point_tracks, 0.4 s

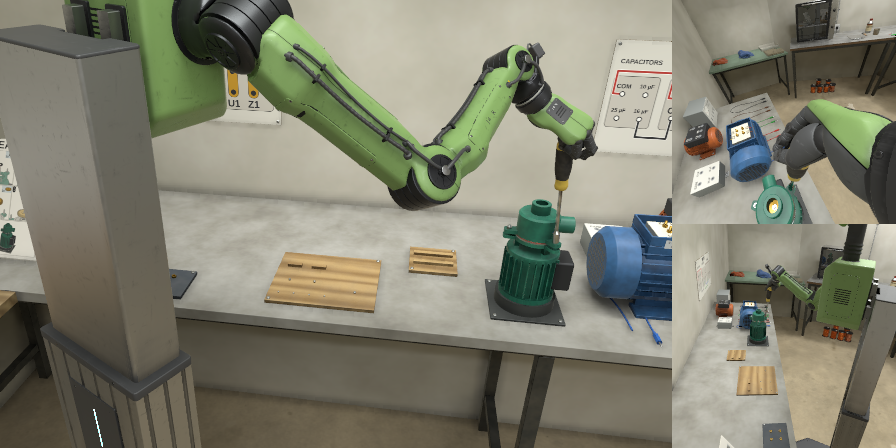R 454 -145 1125, 37 47 80, 70 42 -57, 0, tips 18 41 124, 24 50 125, 6 58 124, -10 41 63. Base. Camera 767, 2 -89 -46
0: (569.5, 107.2, 1.030)
1: (567.9, 145.1, 1.131)
2: (577.7, 148.7, 1.120)
3: (0.018, 0.041, 0.124)
4: (0.024, 0.050, 0.125)
5: (0.006, 0.058, 0.124)
6: (-0.010, 0.041, 0.063)
base: (0.000, 0.000, 0.000)

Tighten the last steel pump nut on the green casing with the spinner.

0: (570.5, 107.9, 1.029)
1: (568.9, 145.7, 1.131)
2: (578.7, 149.2, 1.119)
3: (0.017, 0.060, 0.116)
4: (0.021, 0.042, 0.122)
5: (0.006, 0.055, 0.122)
6: (-0.010, 0.042, 0.059)
